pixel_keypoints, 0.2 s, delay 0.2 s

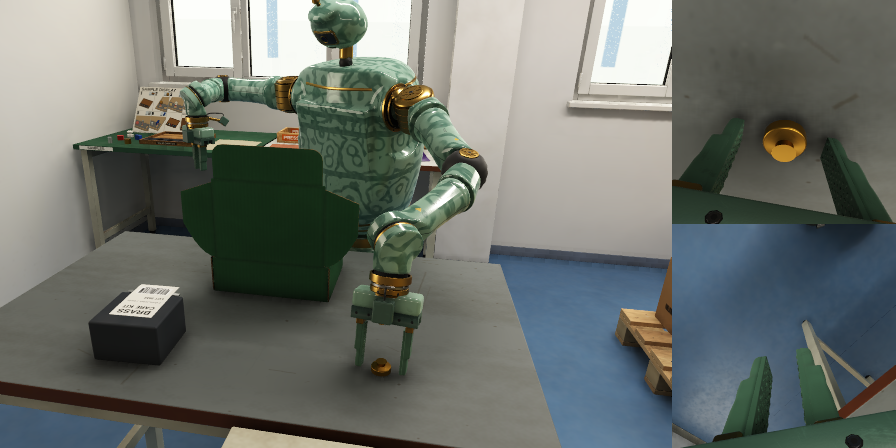R -422 -182 1538, -2 94 34, 70 26 -66, 22. L 76 231 827, -10 99 10, 95 12 -29, 64. Base. Camera 1296, 2 -94 -34

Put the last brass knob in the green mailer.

R362354500 L552600500557707507532700493 B500500500
